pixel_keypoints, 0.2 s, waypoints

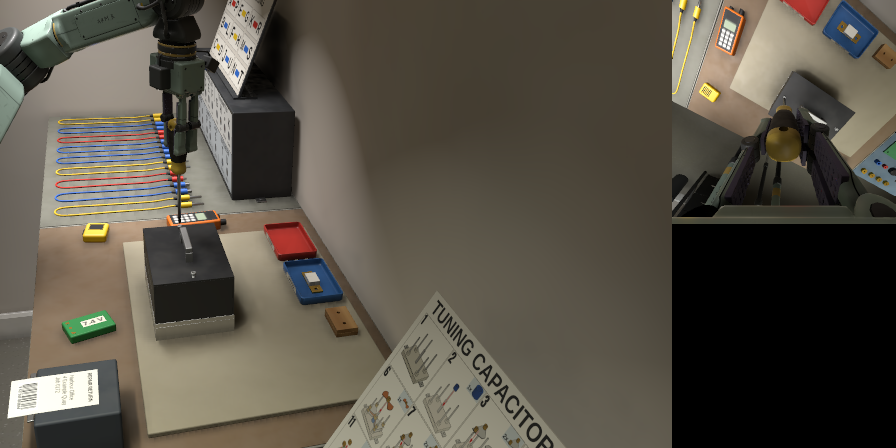R -280 -149 1250, -10 89 44, 76 35 -54, 31. Base. Camera 750, 7 -89 -45

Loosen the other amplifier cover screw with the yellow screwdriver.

R342277501337371502347382502 B500500500
